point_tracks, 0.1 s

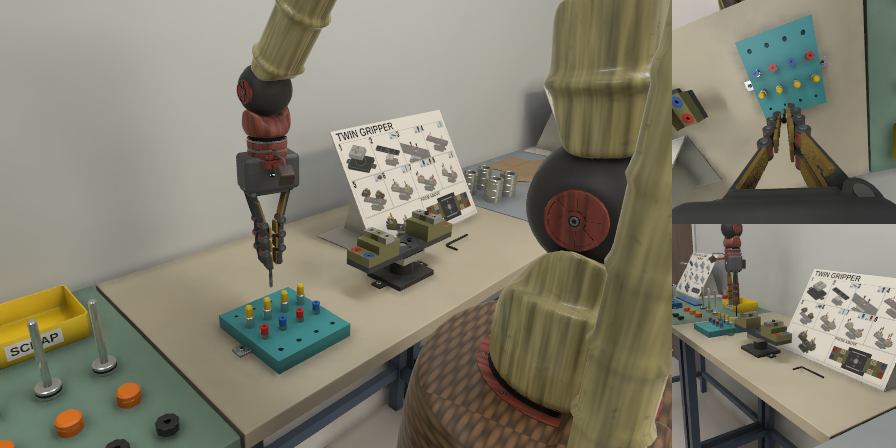R -112 51 881, -2 92 39, -88 17 -44, 8. Camera 504, 1 -93 -38
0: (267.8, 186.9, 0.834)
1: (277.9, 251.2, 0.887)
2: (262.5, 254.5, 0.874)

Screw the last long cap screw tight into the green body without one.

0: (278.2, 162.7, 0.829)
1: (285.6, 229.2, 0.881)
2: (275.6, 231.9, 0.869)
